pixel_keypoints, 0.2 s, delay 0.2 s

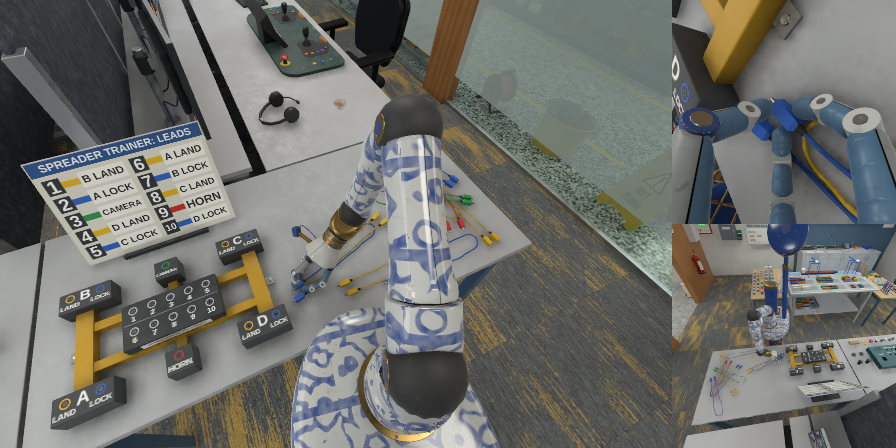R -96 159 828, -57 76 33, 56 7 83, 21, tips 0 -20 146, 17 7 146, -16 7 146. Base. Camera 1583, 0 -58 -81

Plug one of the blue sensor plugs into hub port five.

R488539502460587506468586498t500504500i496500501m504501501
